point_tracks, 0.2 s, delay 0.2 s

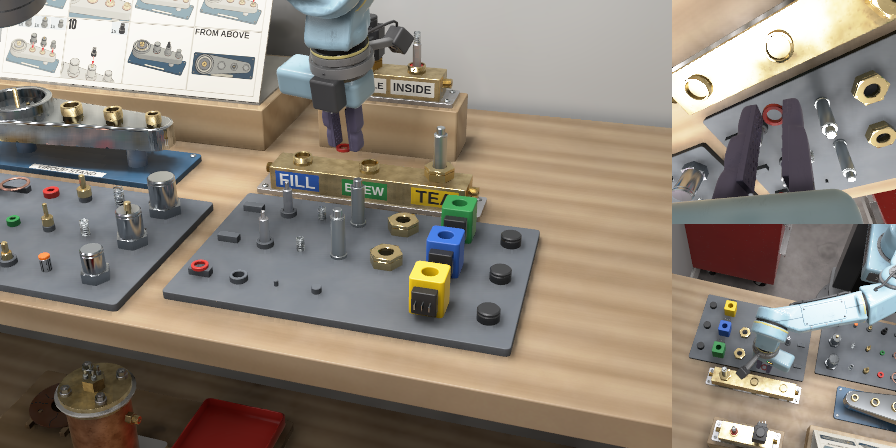R 18 -97 1007, 12 79 60, 84 24 -48, 17. Camera 496, -3 -87 -49
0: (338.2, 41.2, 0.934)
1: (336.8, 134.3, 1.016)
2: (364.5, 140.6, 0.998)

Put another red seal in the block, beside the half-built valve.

0: (360.4, 51.7, 0.955)
1: (357.3, 141.7, 1.037)
2: (383.9, 147.7, 1.020)
